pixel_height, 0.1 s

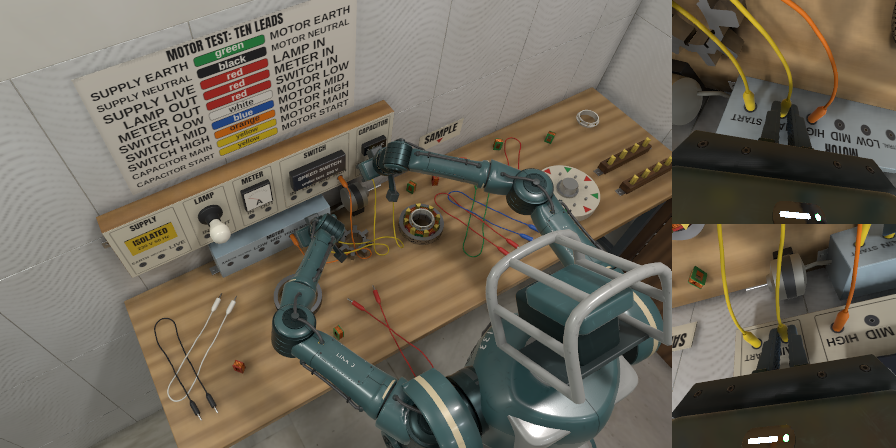R 78 1094 917, -28 82 50, -87 0 -49, 12. L -83 1227 807, -28 82 50, -87 0 -49, 11. Base. Camera 1288, -1 83 56, 100 1 0

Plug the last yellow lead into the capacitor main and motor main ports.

R367169195501500500512 L309231061500500500513 B500500500
